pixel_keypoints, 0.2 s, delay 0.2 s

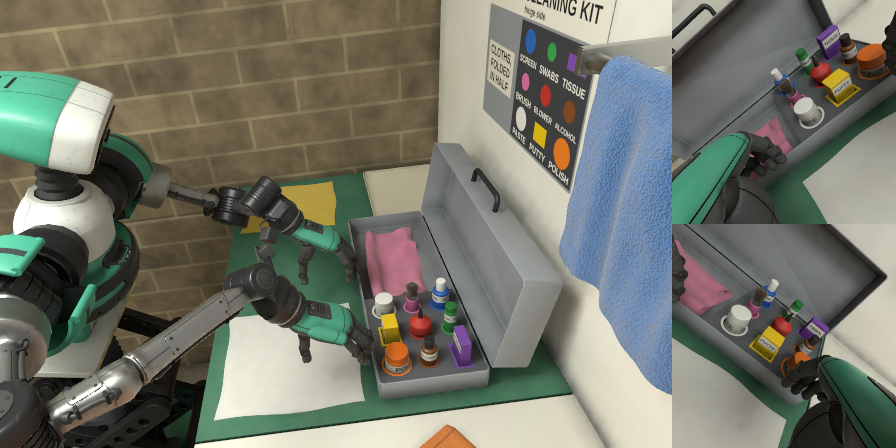R -4 218 809, 9 81 58, 99 -16 6, 78, tips 15 0 125, 21 93 125, 4 93 125, -13 94 122, -28 95 107. L -18 111 981, 10 85 52, -99 10 3, 78, tips 15 0 125, 21 -93 125, 4 -93 126, -13 -93 122, -28 -95 107. Base. Camera 707, -10 -83 -55

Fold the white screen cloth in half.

R491656505467733504526718505t500500500i500500500m500500500r500500500l500500500 L485538502467611501514606502t500500500i500500500m500500500r500500500l500500500 B500500500
